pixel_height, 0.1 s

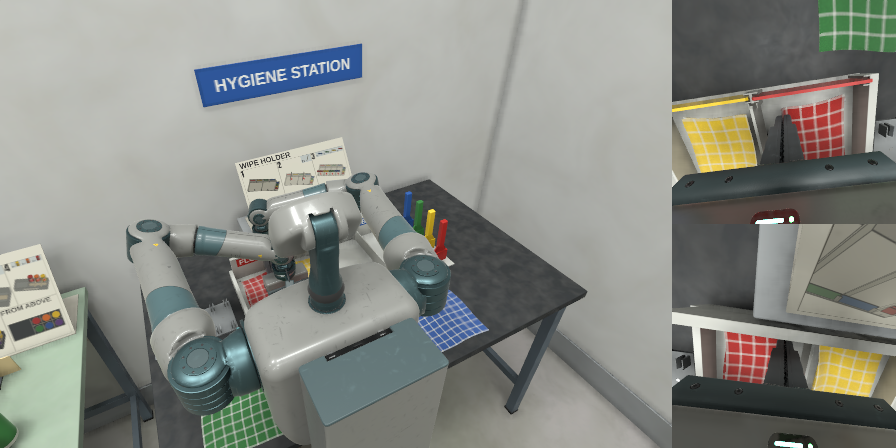R -273 961 1014, -1 100 0, 89 1 45, 2. L -181 961 830, 0 100 0, -90 0 -44, 2. Base. Camera 982, -2 60 80, 100 4 0

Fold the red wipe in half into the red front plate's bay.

R269270019500500499499 L290309020500500500498 B500500500
